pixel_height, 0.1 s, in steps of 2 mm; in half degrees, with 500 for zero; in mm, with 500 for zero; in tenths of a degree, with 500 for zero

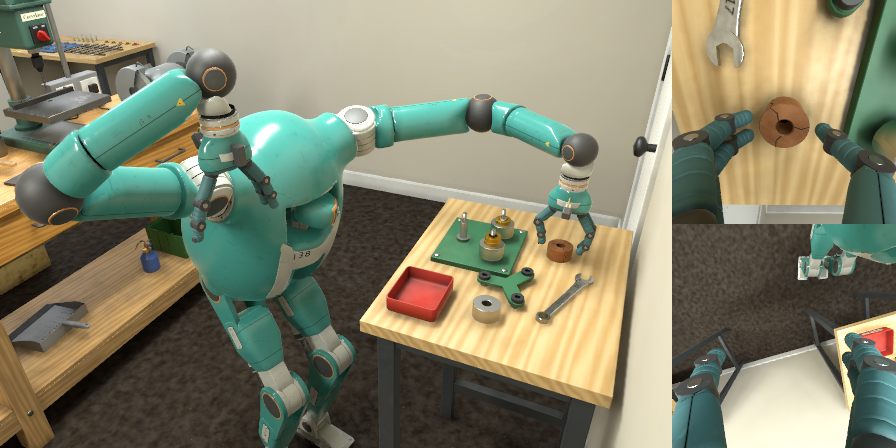R -190 430 789, 0 100 0, 68 0 73, 126, tips 0 -75 146, 12 74 147, -12 74 147. L 494 702 1080, -1 100 1, -87 -1 49, 68, tips 0 43 146, 12 -42 146, -12 -41 147. Base. Camera 1591, -3 50 87, 100 5 0

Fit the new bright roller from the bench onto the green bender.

R234214580 L561237451500500500501t500500500i500500500m500499500
